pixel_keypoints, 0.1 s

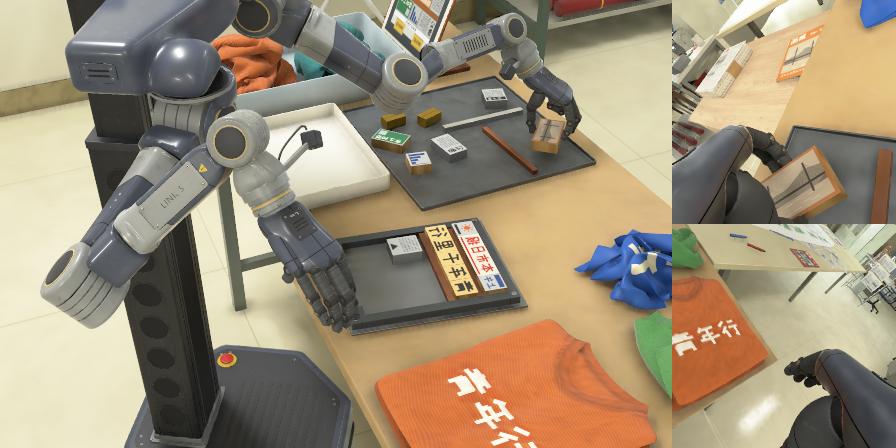R -23 94 1208, 4 80 60, 72 39 -57, 96, tips 15 -12 123, 21 106 124, 4 106 125, -13 107 122, -28 104 102. L 458 -201 1934, 4 80 60, -94 -17 30, 52, tips 15 -13 125, 24 -79 125, 6 -79 125, -10 -43 56, -22 -41 51. Base. Camera 1063, -4 -80 -60

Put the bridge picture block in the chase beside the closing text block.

R477497500r500500500 L712266478693341478720345481t501487498i500506499m500506499r500500500l500500500
